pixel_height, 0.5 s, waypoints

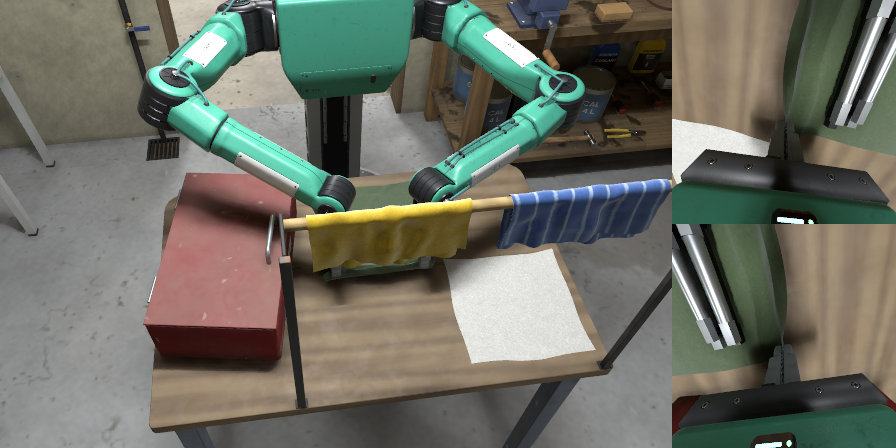R -4 1048 745, 1 100 -9, 14 -9 -99, 2. L 190 1048 768, 2 100 -9, -14 10 99, 2. Base. Camera 1091, 0 77 64, 100 0 0

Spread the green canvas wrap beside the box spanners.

R333253070478500497499 L422245069478500497500 B500500500
